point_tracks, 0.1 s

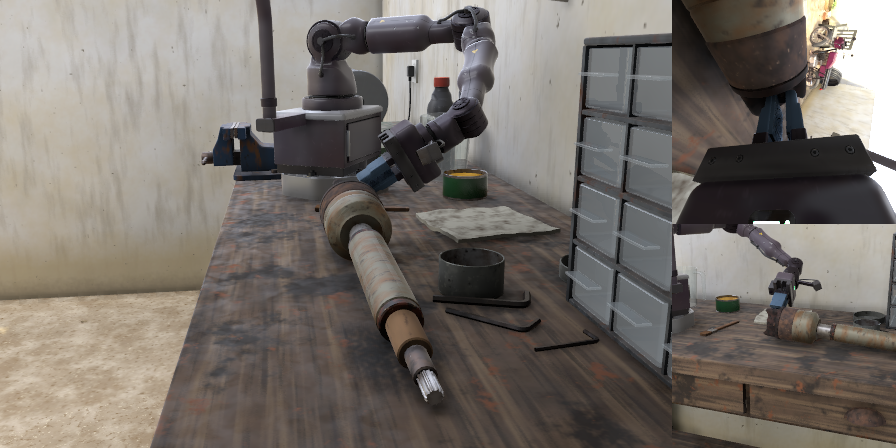R 51 -66 1036, -84 54 8, -53 -78 -34, 9. Camera 1169, -2 -97 -25
0: (432.9, 138.8, 1.027)
1: (372.4, 188.0, 1.041)
2: (362.9, 173.2, 1.031)

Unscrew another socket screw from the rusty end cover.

0: (418.9, 121.2, 1.015)
1: (376.5, 187.8, 1.042)
2: (356.1, 170.3, 1.028)
